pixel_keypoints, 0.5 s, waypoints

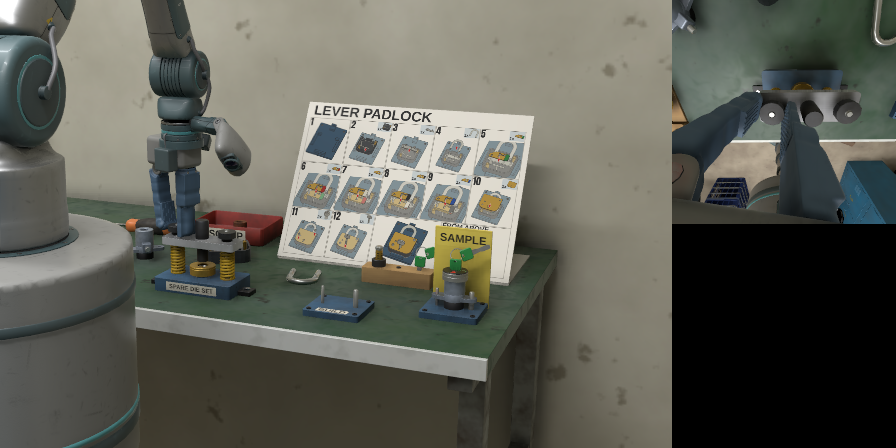R -246 6 1661, -1 97 24, 79 16 -59, 28. Base. Camera 518, 1 -97 -25

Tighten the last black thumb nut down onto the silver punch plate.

R336395497343500500333510493
